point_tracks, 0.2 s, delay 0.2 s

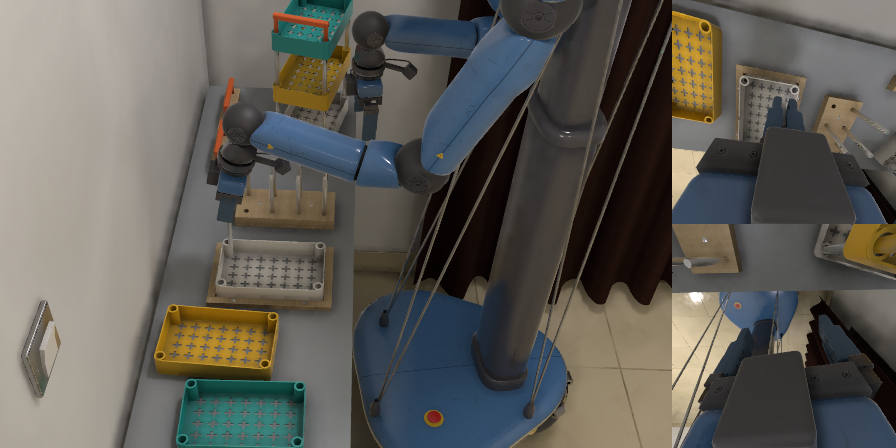R 63 -225 1812, -3 72 70, -14 -69 71, 94. L -213 -22 1606, -23 69 69, 3 -70 71, 9. Base. Camera 1264, 3 -72 -70
0: (366.8, 72.9, 1.728)
1: (368.2, 135.6, 1.772)
2: (359.5, 103.8, 1.852)
10: (233.9, 166.0, 1.524)
11: (225.4, 206.6, 1.617)
12: (223.6, 216.8, 1.596)
base: (0.000, 0.000, 0.000)

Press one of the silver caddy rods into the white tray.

0: (366.9, 72.9, 1.728)
1: (368.3, 135.6, 1.772)
2: (359.5, 103.8, 1.852)
10: (224.1, 195.4, 1.472)
11: (215.5, 237.4, 1.562)
12: (214.1, 245.1, 1.547)
